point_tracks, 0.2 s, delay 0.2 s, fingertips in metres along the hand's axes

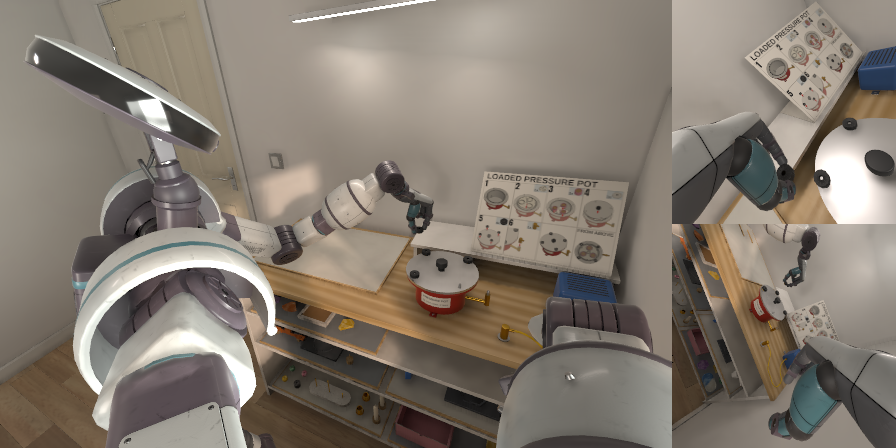R 385 247 534, 54 77 34, 11 -47 88, 34, tips 21 21 153, 21 96 155, 9 54 93. L 306 12 1211, 10 88 46, -85 32 -42, 14, tips 21 -34 153, 23 -81 155, 9 -55 79. Base. Camera 1640, -10 -88 -46
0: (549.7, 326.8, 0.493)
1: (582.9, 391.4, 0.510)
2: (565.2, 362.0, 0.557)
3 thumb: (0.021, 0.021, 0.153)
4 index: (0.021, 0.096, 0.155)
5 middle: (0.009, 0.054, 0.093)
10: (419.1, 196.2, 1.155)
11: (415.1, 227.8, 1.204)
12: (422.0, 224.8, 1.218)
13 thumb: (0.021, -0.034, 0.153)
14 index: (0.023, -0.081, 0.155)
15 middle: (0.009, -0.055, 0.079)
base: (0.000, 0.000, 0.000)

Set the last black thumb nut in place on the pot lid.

0: (549.7, 327.0, 0.493)
1: (582.9, 391.5, 0.510)
2: (565.3, 362.1, 0.557)
5 middle: (0.009, 0.055, 0.092)
10: (435.4, 209.3, 1.072)
11: (431.8, 242.0, 1.123)
12: (436.1, 240.0, 1.131)
13 thumb: (0.022, -0.043, 0.151)
14 index: (0.024, -0.072, 0.153)
